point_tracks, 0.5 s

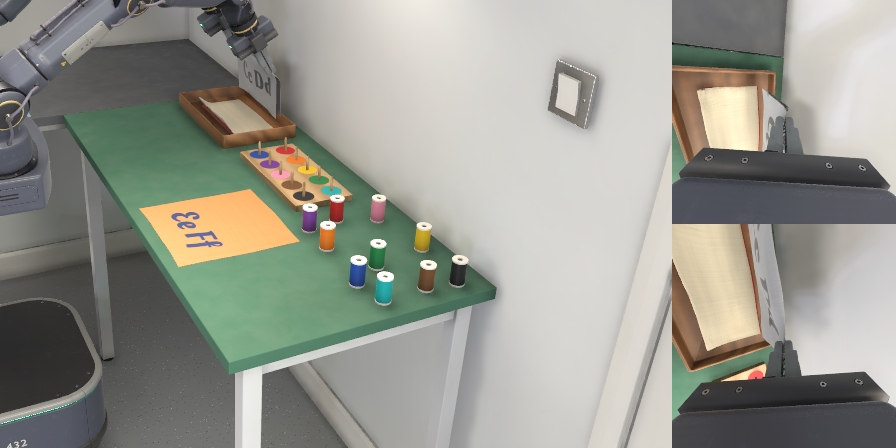R -164 -382 2064, 38 67 64, 79 -59 15, 2. L -259 -473 2214, 38 67 64, 79 -59 14, 2. Base. Camera 1617, 6 -87 -48
0: (246.6, 28.4, 1.988)
1: (264.8, 70.7, 2.063)
2: (271.9, 65.7, 2.066)
10: (215.6, 6.8, 2.137)
11: (240.5, 42.2, 2.216)
12: (233.8, 46.9, 2.213)
base: (0.000, 0.000, 0.000)

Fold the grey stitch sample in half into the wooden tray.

0: (252.2, 37.9, 2.007)
1: (270.4, 79.3, 2.081)
2: (277.4, 74.3, 2.085)
10: (221.2, 15.9, 2.156)
11: (245.9, 50.4, 2.235)
12: (239.1, 55.3, 2.232)
